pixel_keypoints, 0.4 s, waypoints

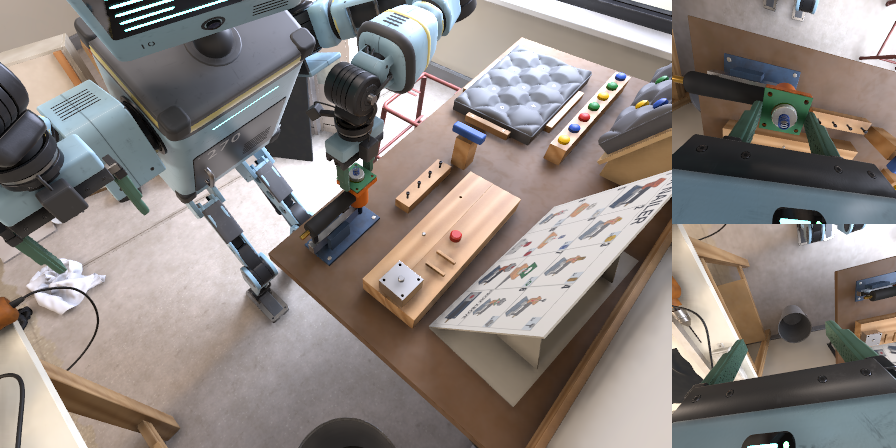R -308 12 519, 8 57 81, 70 -62 36, 110. L 42 -101 821, 7 57 82, 70 -62 36, 59. Base. Camera 768, -8 -57 -82

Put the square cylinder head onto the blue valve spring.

L517357497534405499504443494 B500500500
